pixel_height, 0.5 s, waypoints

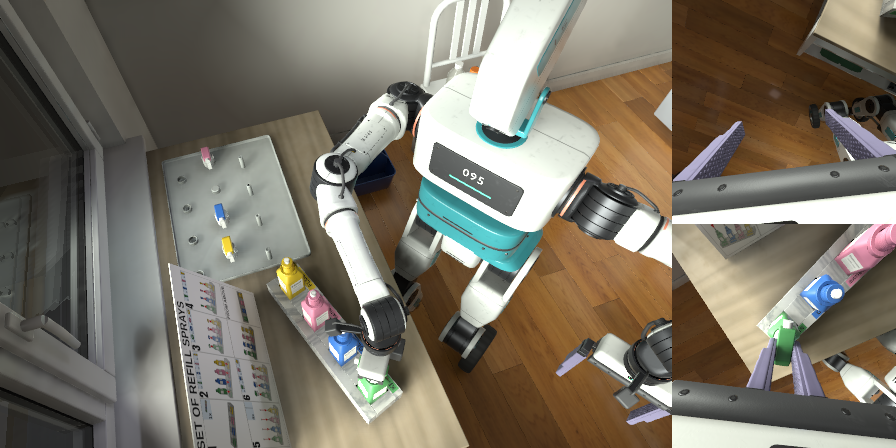R 61 951 283, 0 100 0, 29 0 96, 23. L 481 914 222, 0 100 0, -76 0 64, 128. Base. Camera 1168, -2 83 56, 100 2 0

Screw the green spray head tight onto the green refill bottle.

R374366216500583500477 L597391254 B500500500
